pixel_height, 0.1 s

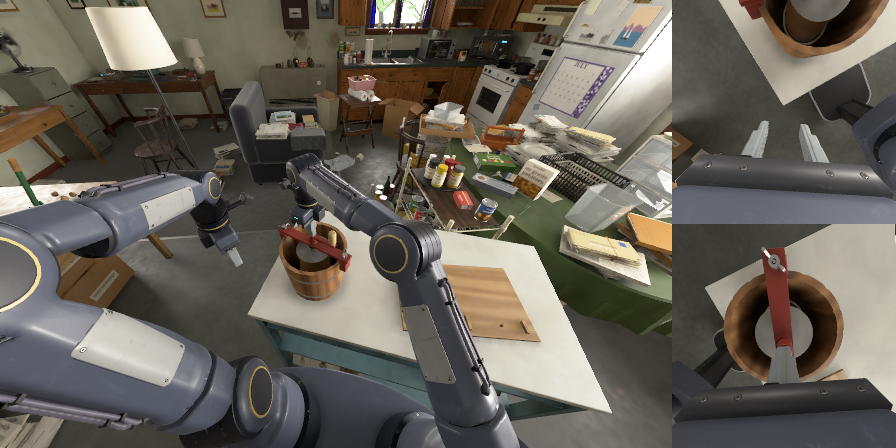R -76 520 479, 1 100 0, 52 -1 85, 0. L -277 491 365, 0 100 0, 65 0 -76, 44. Base. Camera 791, 0 71 70, 100 0 0

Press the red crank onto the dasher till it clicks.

R311230276500500500536 L232254301500500500500 B500500500
